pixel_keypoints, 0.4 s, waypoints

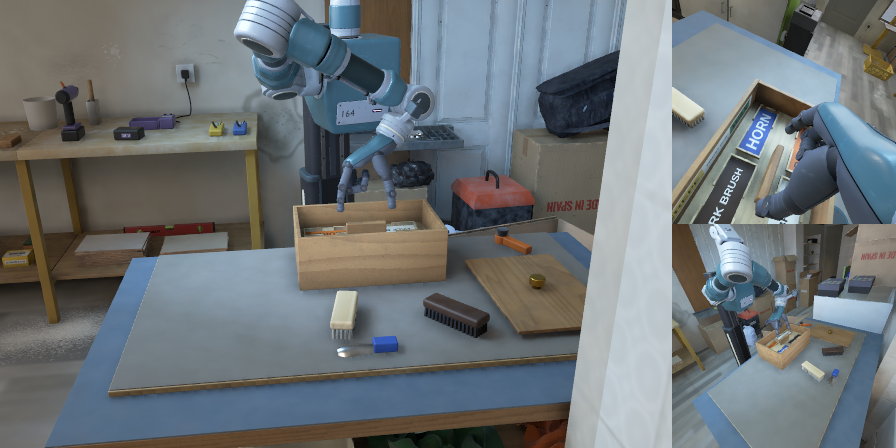R 58 -39 1233, 6 100 6, -99 6 -10, 59, tips 15 -4 124, 15 97 126, 7 44 71, -10 40 63, -22 40 56. Base. Camera 557, -2 -93 -36

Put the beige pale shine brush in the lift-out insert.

R524374492547465492510468493t500506500i500495500m500500503r500500504l501499503
